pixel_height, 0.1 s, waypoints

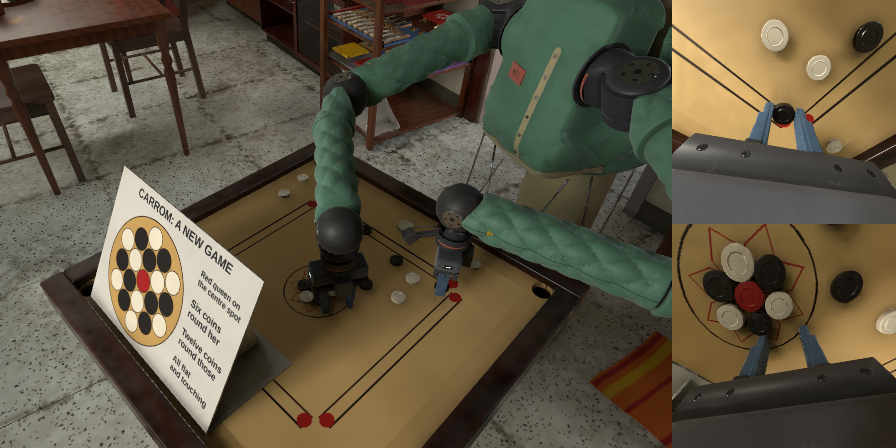R 18 807 663, 0 100 0, 96 0 27, 42. L 238 778 698, 0 100 0, 27 0 96, 30. Base. Camera 819, 1 66 75, 100 -2 0

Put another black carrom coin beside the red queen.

R341290032500501500500 L431283042500497500493 B500500500
